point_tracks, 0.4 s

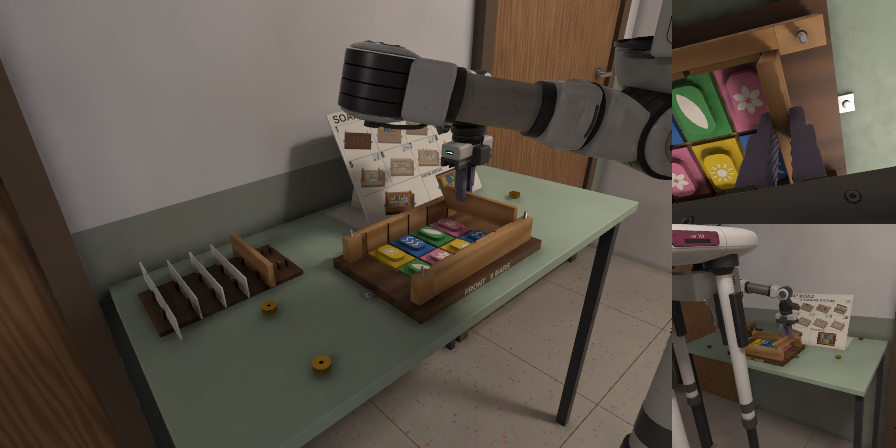R 281 -66 892, 7 89 44, 80 -32 51, 11. Base. Camera 445, -7 -90 -44
0: (466.7, 139.1, 0.839)
1: (458.4, 194.9, 0.884)
2: (467.3, 191.0, 0.900)
base: (0.000, 0.000, 0.000)

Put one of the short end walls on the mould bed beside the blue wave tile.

0: (466.4, 144.4, 0.844)
1: (459.7, 198.9, 0.892)
2: (465.5, 196.3, 0.902)
